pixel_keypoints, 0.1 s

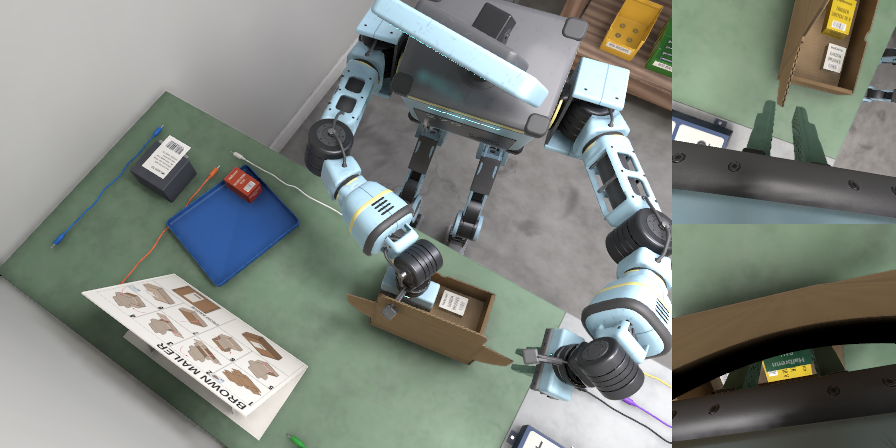R 150 187 1142, -3 54 84, -92 -35 19, 45. L 351 259 969, -30 20 93, 38 -87 31, 20. Base. Camera 1232, -5 -41 -91

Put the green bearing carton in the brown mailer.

R571596528575638527552624525 L729708500686687500680717500 B500500500
